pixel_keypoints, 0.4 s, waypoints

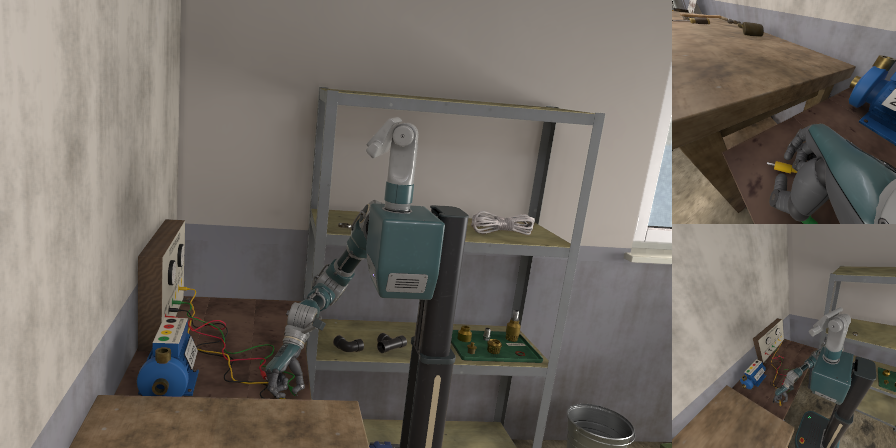R -123 458 1563, 22 97 -12, -78 11 -61, 12, tips 18 28 106, 17 66 108, 7 43 74, -10 40 66, -21 39 59. Base. Camera 851, 8 -97 -24

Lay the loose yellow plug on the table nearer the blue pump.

R439693500454758499444763500i500500500m500501499r500500500l500500500 B500500500
